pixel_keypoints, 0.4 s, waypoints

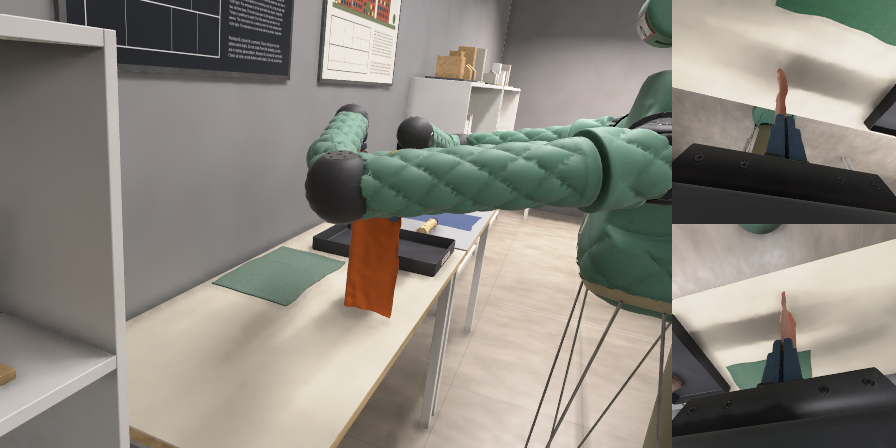R 149 -20 1289, -19 93 32, -41 22 -88, 2. L 54 -54 1324, 7 97 21, 39 -23 89, 2. Base. Camera 618, 8 -96 -28

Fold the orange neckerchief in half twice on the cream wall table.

R569419500559486497556487503 L517398500520466497518468502 B500500500
